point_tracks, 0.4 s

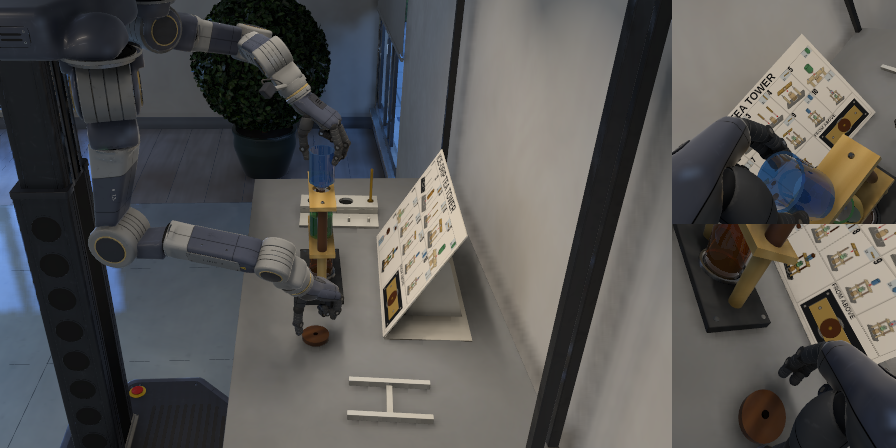R -44 204 1416, -2 87 50, 73 -33 60, 72, tips 15 3 125, 24 90 126, 6 90 126, -10 40 66, -22 39 60. L -32 -149 1480, -1 87 49, -96 -15 25, 51, tips 15 -14 124, 24 -79 126, 6 -80 125, -10 -42 56, -22 -42 51. Base. Camera 939, 2 -86 -50
0: (314.8, 272.1, 1.356)
1: (297.7, 328.5, 1.388)
2: (330.3, 310.5, 1.444)
3: (0.015, 0.003, 0.125)
4: (0.024, 0.090, 0.126)
5: (0.006, 0.090, 0.126)
6: (-0.010, 0.040, 0.066)
7: (-0.022, 0.039, 0.060)
10: (320.5, 103.3, 1.420)
11: (305.4, 153.4, 1.488)
12: (336.1, 157.4, 1.471)
13: (0.015, -0.014, 0.124)
14: (0.024, -0.079, 0.126)
15: (0.006, -0.080, 0.125)
16: (-0.010, -0.042, 0.056)
17: (-0.022, -0.042, 0.051)
base: (0.000, 0.000, 0.000)

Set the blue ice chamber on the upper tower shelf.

0: (314.8, 272.3, 1.356)
1: (297.8, 328.6, 1.388)
2: (330.3, 310.7, 1.444)
5: (0.006, 0.091, 0.126)
7: (-0.021, 0.039, 0.060)
10: (320.4, 111.1, 1.429)
11: (308.6, 161.0, 1.495)
12: (332.7, 164.2, 1.481)
13: (0.016, -0.033, 0.121)
14: (0.023, -0.069, 0.124)
15: (0.006, -0.071, 0.123)
